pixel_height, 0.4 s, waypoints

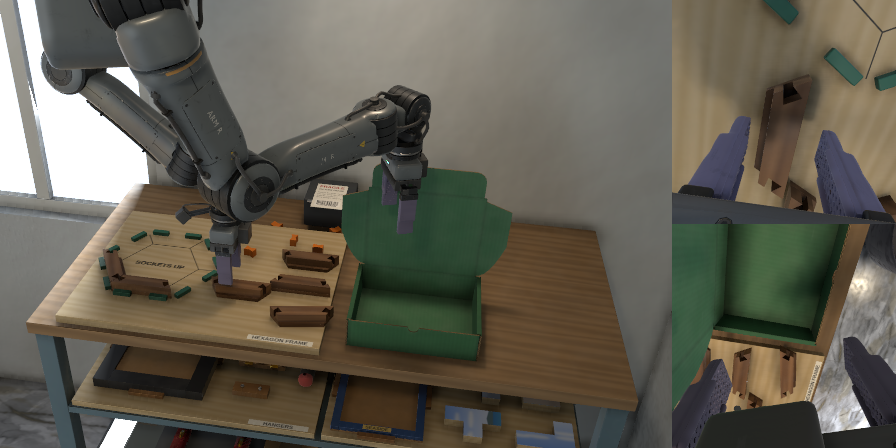R 137 736 1235, 0 100 0, 21 0 -98, 94. L -191 930 1309, 0 100 0, 15 0 99, 54. Base. Camera 1007, 2 53 85, 100 -3 0

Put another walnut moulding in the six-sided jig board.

R396211271 L239282047500500500500
